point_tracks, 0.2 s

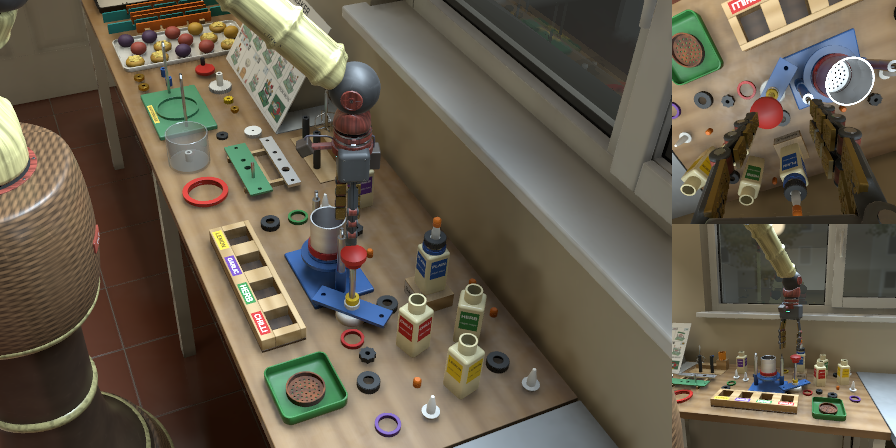R 24 -3 1463, -2 76 64, -7 -64 76, 62. Base. Camera 2001, 1 -77 -64
0: (350.4, 167.6, 1.386)
1: (350.3, 236.6, 1.432)
2: (346.4, 207.2, 1.494)
base: (0.000, 0.000, 0.000)

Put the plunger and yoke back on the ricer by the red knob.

0: (352.9, 171.6, 1.377)
1: (356.7, 240.7, 1.423)
2: (345.6, 211.8, 1.484)
